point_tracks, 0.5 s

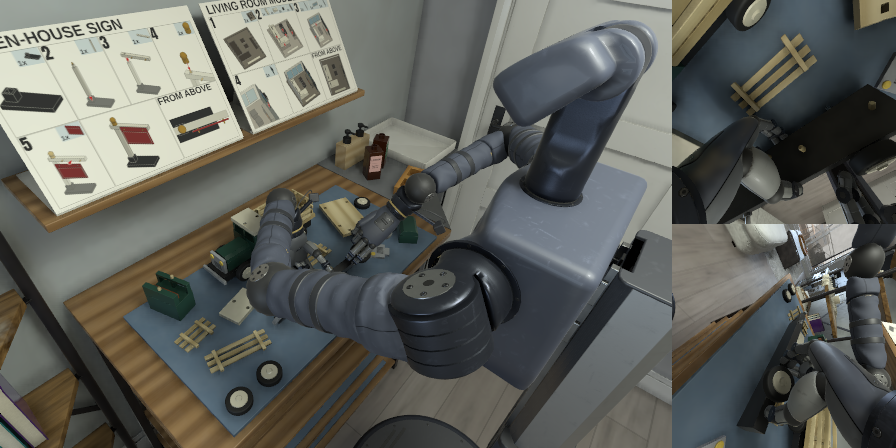R 69 70 1043, -39 50 77, -64 46 -62, 68, tips 15 6 124, 24 88 125, 6 89 125, -10 40 66, -21 39 59. L -32 136 1030, 67 73 -16, 37 -51 -78, 65, tips 15 -5 124, 24 -85 125, 6 -85 125, -10 -43 56, -22 -42 51. Base. Camera 820, 5 -77 -63
0: (383.9, 227.2, 0.950)
1: (371.3, 241.6, 1.070)
2: (351.3, 258.4, 1.016)
3: (0.015, 0.006, 0.124)
4: (0.024, 0.088, 0.125)
5: (0.006, 0.089, 0.125)
6: (-0.010, 0.040, 0.066)
7: (-0.021, 0.039, 0.059)
10: (292.4, 241.6, 1.049)
11: (328.6, 268.9, 0.997)
12: (317.2, 282.3, 1.063)
13: (0.015, -0.005, 0.124)
14: (0.024, -0.085, 0.125)
15: (0.006, -0.085, 0.125)
16: (-0.010, -0.043, 0.056)
17: (-0.022, -0.042, 0.051)
base: (0.000, 0.000, 0.000)

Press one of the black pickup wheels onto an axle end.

0: (386.3, 202.1, 0.946)
1: (379.9, 220.7, 1.068)
2: (354.3, 235.2, 1.016)
3: (0.015, 0.002, 0.124)
4: (0.024, 0.092, 0.125)
5: (0.006, 0.092, 0.125)
10: (292.9, 239.8, 1.042)
11: (328.0, 269.6, 1.000)
12: (317.9, 279.8, 1.056)
13: (0.019, -0.057, 0.110)
14: (0.022, -0.061, 0.122)
15: (0.006, -0.063, 0.120)
16: (-0.010, -0.042, 0.056)
